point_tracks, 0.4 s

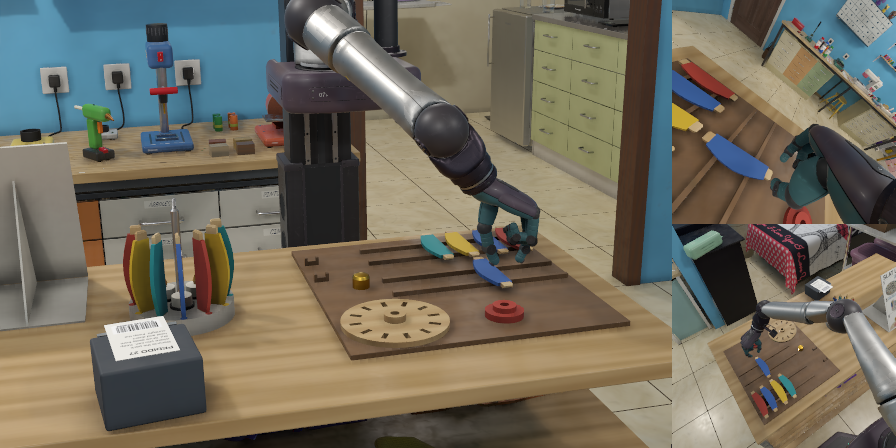R 262 48 1454, 2 95 32, 97 -9 21, 15, tips 15 26 124, 15 68 126, 6 44 74, -10 40 66, -22 39 59. Base. Camera 561, -3 -95 -30
0: (509.2, 179.0, 1.415)
1: (495.7, 255.7, 1.450)
2: (516.9, 253.5, 1.457)
3: (0.015, 0.026, 0.124)
4: (0.015, 0.068, 0.126)
5: (0.006, 0.044, 0.074)
6: (-0.010, 0.040, 0.066)
7: (-0.022, 0.039, 0.059)
base: (0.000, 0.000, 0.000)

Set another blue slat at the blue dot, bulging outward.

0: (509.1, 205.4, 1.427)
1: (495.7, 280.9, 1.462)
2: (516.8, 278.6, 1.469)
4: (0.015, 0.067, 0.125)
6: (-0.010, 0.041, 0.065)
7: (-0.021, 0.039, 0.059)
